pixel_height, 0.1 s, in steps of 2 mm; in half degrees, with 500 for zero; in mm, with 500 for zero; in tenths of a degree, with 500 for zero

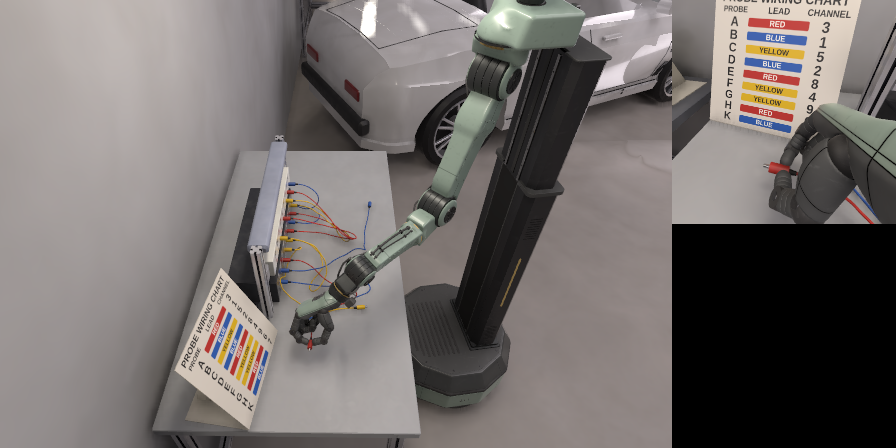R -88 1095 669, -9 85 -52, -99 0 16, 1, tips 22 40 129, 25 66 131, 8 54 75, -14 52 67. Base. Camera 1977, -1 68 73, 100 1 0

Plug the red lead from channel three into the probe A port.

R308344441500500500499t501510495i501491494m500500500 B500500500
